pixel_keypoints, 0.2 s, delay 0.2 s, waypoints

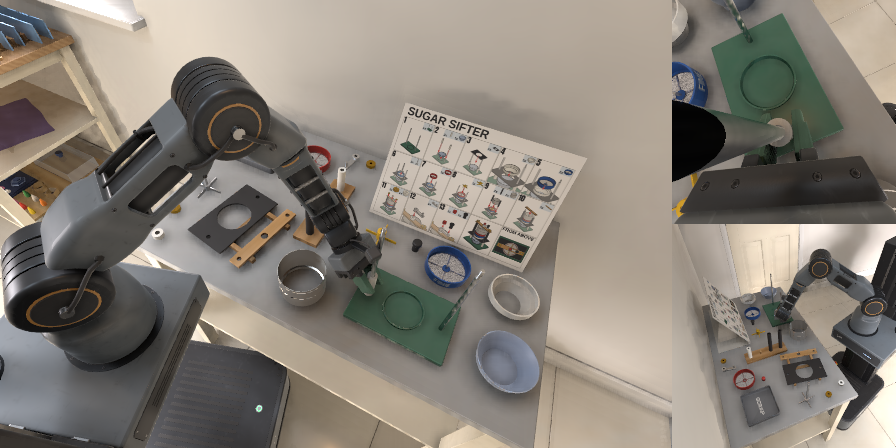R 77 132 769, 49 83 25, -69 55 -48, 21. Base. Camera 741, 5 -62 -78

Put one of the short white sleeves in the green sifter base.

R507525506536587501531595513 B500500500
